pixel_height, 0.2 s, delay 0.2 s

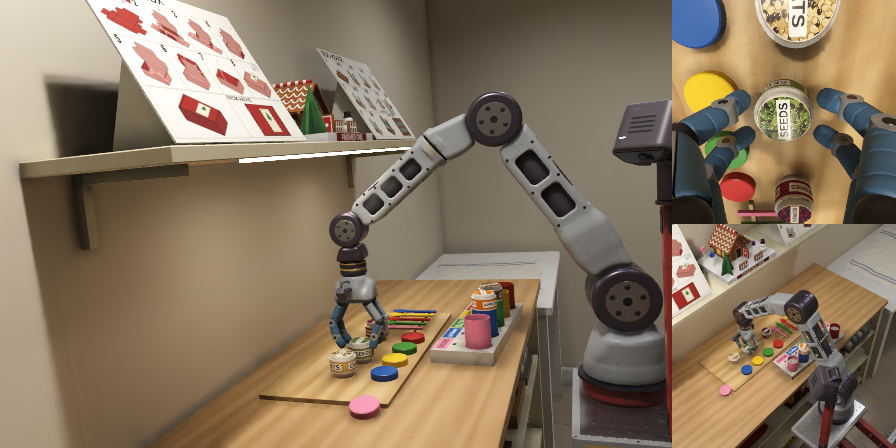R 17 408 1315, 1 100 -1, -93 1 37, 55, tips 19 -35 147, 18 36 147, -18 36 146, -18 -36 147. Base. Camera 467, -1 11 99, 100 9 0

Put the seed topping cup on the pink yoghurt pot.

R360346043500500500485t500508500i500492500m500492500r500508500
